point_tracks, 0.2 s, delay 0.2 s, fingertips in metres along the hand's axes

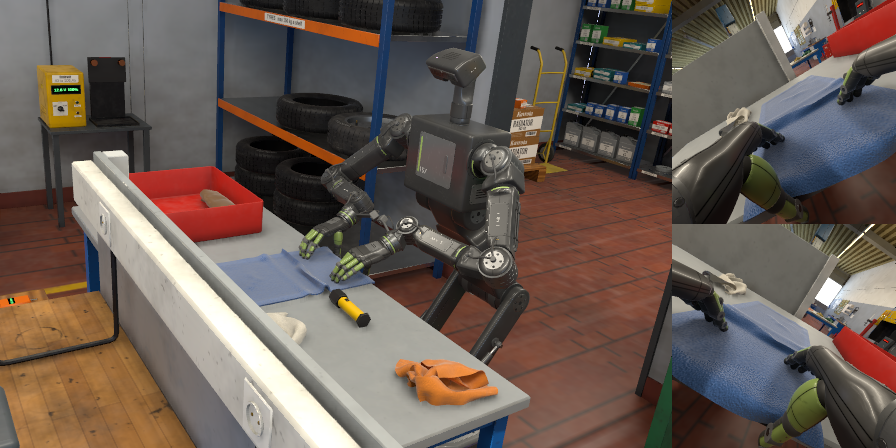R -43 106 2028, -27 96 2, -77 -20 -61, 96, tips 15 -12 123, 21 105 125, 4 105 125, -13 105 121, -28 103 103. L 37 156 1913, -45 85 29, 77 20 61, 96, tips 15 10 123, 21 -101 126, 4 -106 125, -12 -106 122, -28 -103 103. Base. Camera 1670, 8 -93 -36
0: (331.3, 219.7, 2.026)
1: (335.4, 260.8, 2.063)
2: (305.7, 254.3, 1.992)
3 thumb: (0.015, -0.012, 0.123)
4 index: (0.021, 0.105, 0.125)
5 middle: (0.004, 0.105, 0.125)
6 ring: (-0.013, 0.105, 0.121)
7 little: (-0.028, 0.103, 0.103)
10: (366.9, 242.2, 1.878)
11: (362.7, 279.9, 1.949)
12: (332.2, 274.0, 1.878)
13 thumb: (0.015, 0.010, 0.123)
14 index: (0.021, -0.101, 0.126)
15 middle: (0.004, -0.106, 0.125)
16 ring: (-0.012, -0.106, 0.122)
17 little: (-0.028, -0.103, 0.103)
base: (0.000, 0.000, 0.000)

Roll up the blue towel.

0: (332.5, 220.3, 2.029)
1: (332.4, 260.5, 2.056)
2: (311.0, 255.6, 2.005)
3 thumb: (0.015, 0.013, 0.127)
4 index: (0.020, 0.087, 0.127)
5 middle: (0.004, 0.095, 0.125)
6 ring: (-0.013, 0.095, 0.121)
7 little: (-0.027, 0.096, 0.107)
10: (368.2, 242.7, 1.882)
11: (362.7, 280.1, 1.950)
12: (334.8, 274.7, 1.885)
13 thumb: (0.015, -0.002, 0.126)
14 index: (0.021, -0.098, 0.127)
15 middle: (0.004, -0.100, 0.126)
16 ring: (-0.012, -0.098, 0.122)
17 little: (-0.028, -0.098, 0.106)
